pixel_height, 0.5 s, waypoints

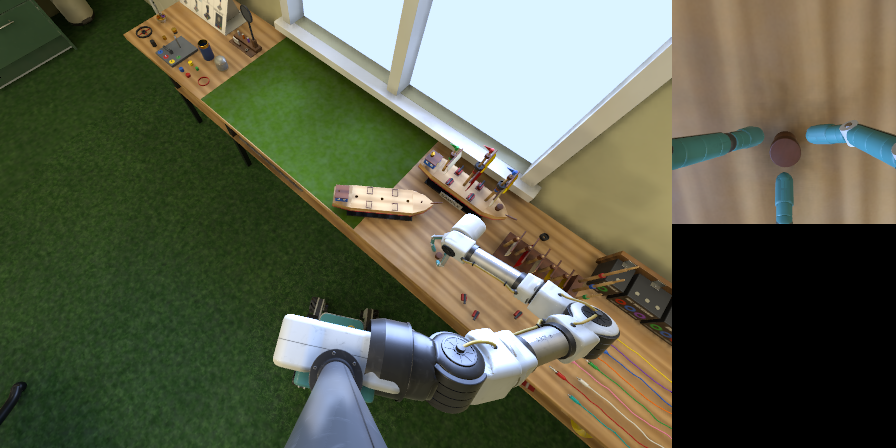R 408 1170 320, 0 100 -1, -99 0 -16, 41, tips 0 -26 200, 24 14 199, -23 14 200. Base. Camera 1195, -1 93 36, 100 1 0

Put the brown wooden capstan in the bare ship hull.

R438255014500499501495t500502500i498499501m502498500 B500500500
